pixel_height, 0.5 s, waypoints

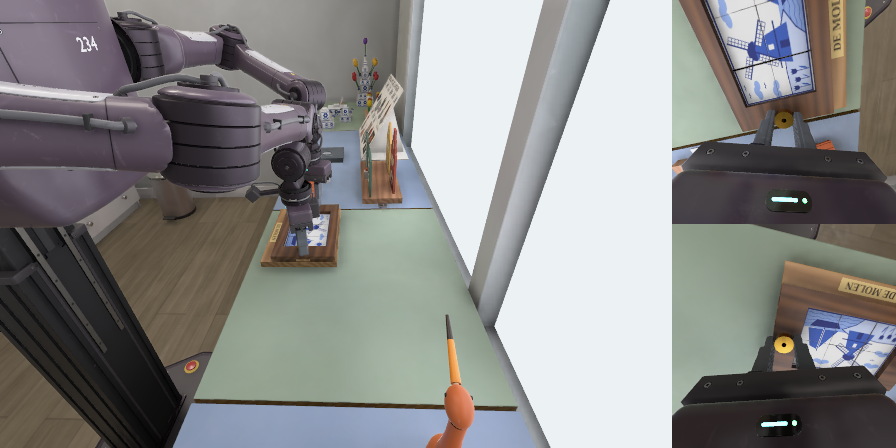R -96 431 580, 0 100 0, -23 0 97, 26. L -85 430 790, 0 100 0, -93 0 37, 26. Base. Camera 482, -2 54 84, 100 4 0

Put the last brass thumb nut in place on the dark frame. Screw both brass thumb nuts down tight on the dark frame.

R301245050500426500515 L312201050500426500515 B500500500
